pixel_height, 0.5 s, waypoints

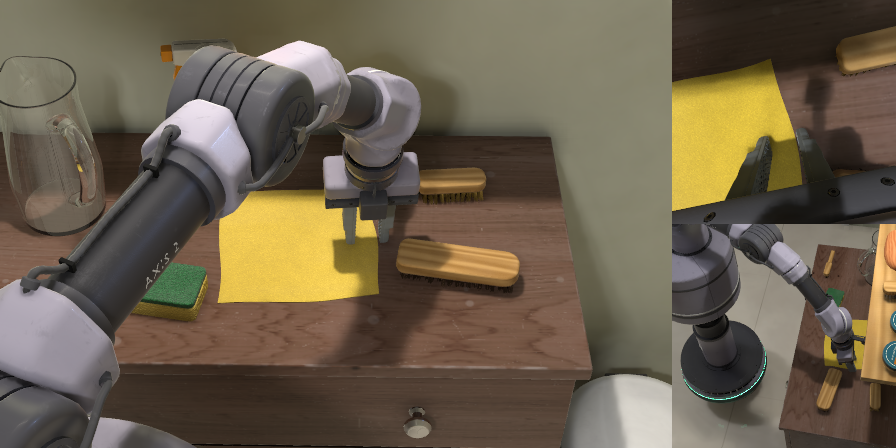R 33 1011 1019, -2 97 26, 100 0 7, 31. Camera 1028, 0 70 71, 100 1 0

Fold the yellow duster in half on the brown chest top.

R367230016
